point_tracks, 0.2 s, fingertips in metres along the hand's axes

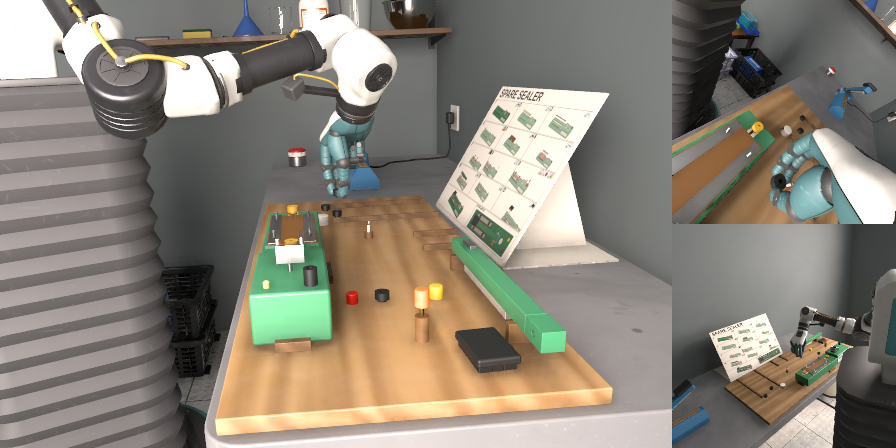R 5 -60 913, 6 96 27, -31 -24 92, 11, tips 14 31 124, 24 58 125, 6 57 125, -10 42 56, -22 42 51. Base. Camera 315, -5 -96 -27
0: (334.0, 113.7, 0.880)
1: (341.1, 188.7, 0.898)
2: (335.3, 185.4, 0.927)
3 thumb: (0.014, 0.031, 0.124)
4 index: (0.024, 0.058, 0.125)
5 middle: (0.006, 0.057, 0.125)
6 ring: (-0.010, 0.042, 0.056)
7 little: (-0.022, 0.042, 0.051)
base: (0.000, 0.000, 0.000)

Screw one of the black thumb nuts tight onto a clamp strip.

0: (331.9, 113.2, 0.877)
1: (338.0, 187.9, 0.900)
2: (333.8, 185.8, 0.919)
3 thumb: (0.016, 0.044, 0.121)
4 index: (0.023, 0.051, 0.123)
5 middle: (0.006, 0.051, 0.122)
6 ring: (-0.011, 0.042, 0.056)
base: (0.000, 0.000, -0.001)
